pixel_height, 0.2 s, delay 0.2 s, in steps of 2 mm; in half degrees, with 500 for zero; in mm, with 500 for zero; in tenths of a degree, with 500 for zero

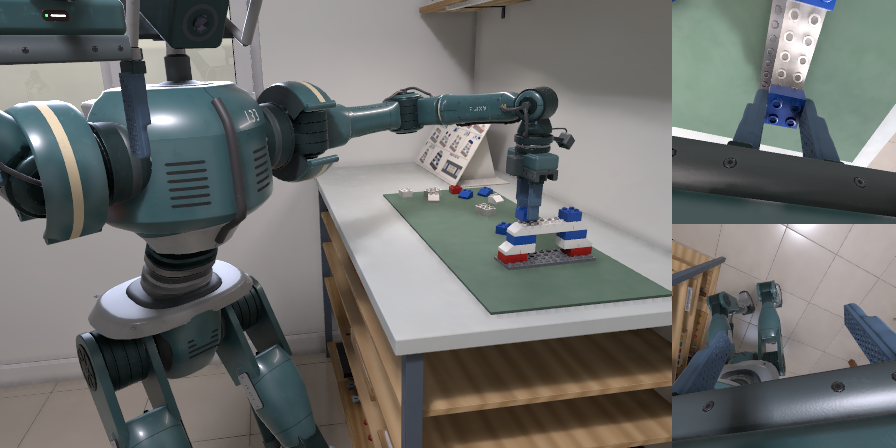R -225 72 434, 0 100 0, -70 0 -72, 110. L 371 310 997, 0 100 1, 18 1 -98, 31. Base. Camera 1266, -1 31 95, 100 4 0

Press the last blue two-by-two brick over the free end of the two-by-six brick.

R070154597 L526214474500499500469 B500500500
